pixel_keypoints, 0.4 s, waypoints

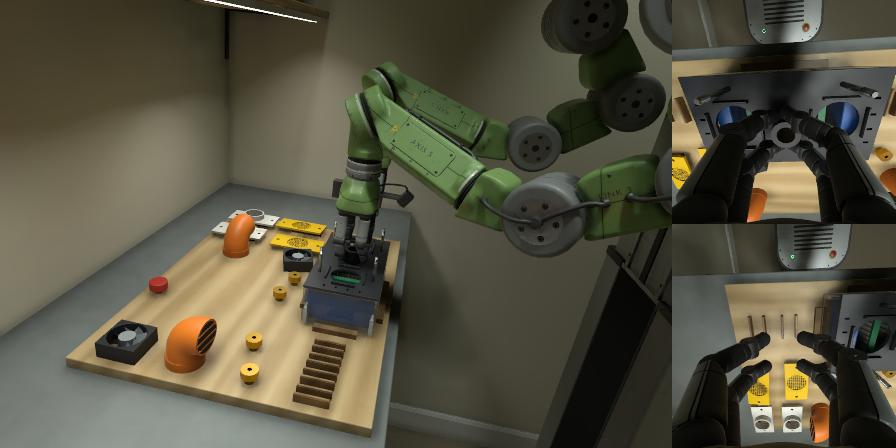R 71 -41 984, -10 92 38, -20 36 -91, 29, tips 18 -22 146, 18 23 147, -18 23 147, -18 -23 146. L 30 53 822, -10 91 41, -27 37 -89, 0, tips 22 2 144, 18 -7 146, -18 -1 145, -18 7 146. Base. Camera 473, 10 -92 -39

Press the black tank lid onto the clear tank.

R538391500533467497530476503t500500500i500500500m500500500r500501500 L523451500512553476520531522t497529502i500477500m500470501r500523500 B500500500
